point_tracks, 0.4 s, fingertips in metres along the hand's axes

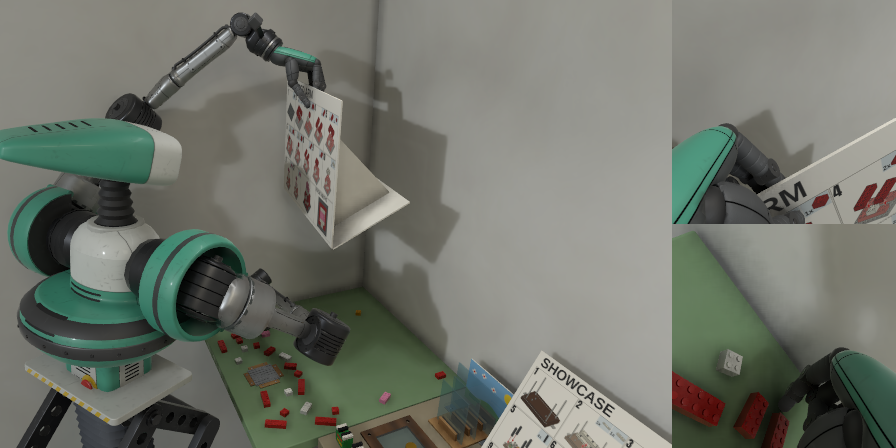R -214 281 1560, 27 81 51, -46 -36 81, 27, tips 14 18 125, 15 74 126, 6 45 66, -10 41 59, -22 40 53. L -52 -274 1192, 25 97 9, -96 26 -13, 0, tips 16 -35 124, 21 -48 125, 5 -46 123, -12 -44 120, -28 -49 109. Base. Camera 878, 3 -92 -38
0: (247.2, 288.3, 1.499)
1: (264.5, 323.3, 1.541)
2: (259.0, 315.1, 1.579)
3 thumb: (0.014, 0.018, 0.125)
4 index: (0.015, 0.074, 0.126)
5 middle: (0.006, 0.045, 0.066)
6 ring: (-0.010, 0.041, 0.059)
7 little: (-0.022, 0.040, 0.053)
10: (298.1, 46.5, 1.181)
11: (307.3, 101.0, 1.190)
12: (315.9, 99.0, 1.193)
13 thumb: (0.016, -0.035, 0.124)
14 index: (0.021, -0.048, 0.125)
15 middle: (0.005, -0.046, 0.123)
16 ring: (-0.012, -0.044, 0.120)
17 little: (-0.028, -0.049, 0.109)
base: (0.000, 0.000, 0.000)

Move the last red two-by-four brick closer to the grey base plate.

0: (245.7, 283.3, 1.439)
1: (257.9, 323.4, 1.472)
2: (256.3, 314.7, 1.511)
3 thumb: (0.015, 0.020, 0.125)
5 middle: (0.006, 0.044, 0.072)
6 ring: (-0.010, 0.041, 0.061)
7 little: (-0.021, 0.038, 0.057)
10: (297.9, 46.1, 1.181)
11: (307.2, 100.6, 1.190)
12: (315.9, 98.6, 1.193)
13 thumb: (0.018, -0.063, 0.112)
14 index: (0.018, -0.025, 0.112)
15 middle: (0.006, -0.035, 0.115)
16 ring: (-0.012, -0.042, 0.119)
17 little: (-0.028, -0.050, 0.109)
